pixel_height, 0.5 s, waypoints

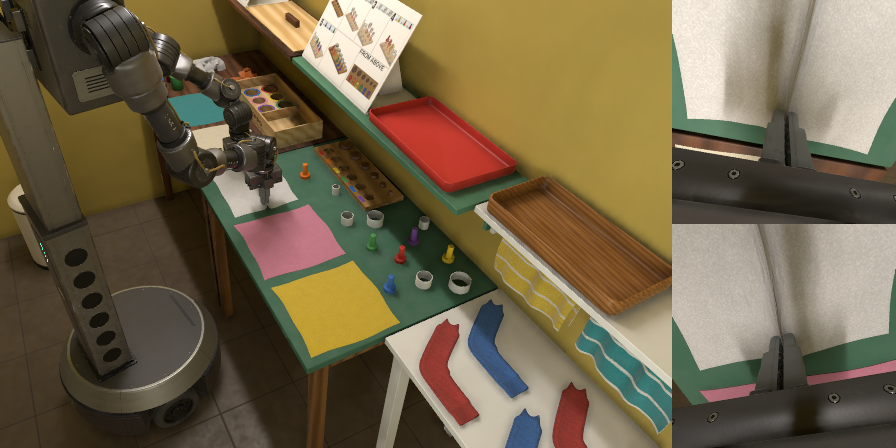R -180 1132 1408, 0 100 0, 88 0 48, 2. L -278 1133 1593, 1 100 0, -88 1 -48, 2. Base. Camera 1155, 3 66 75, 100 -5 0

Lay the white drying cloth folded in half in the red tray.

R261162167506492491501 L234131167505492491498 B500500500
